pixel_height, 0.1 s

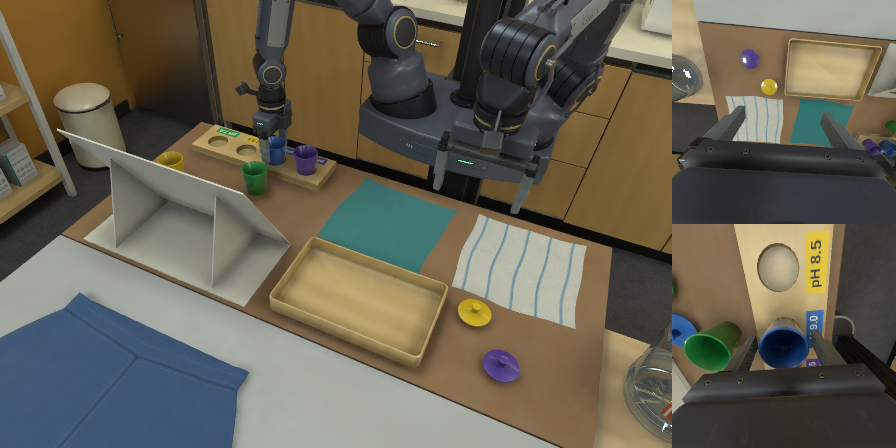R -134 764 1082, 0 100 0, 42 0 91, 78. L 231 492 597, 0 100 0, -90 0 43, 110. Base. Camera 822, 2 69 73, 100 -3 0

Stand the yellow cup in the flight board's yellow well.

R273145068 L476191329500500500500 B500500500
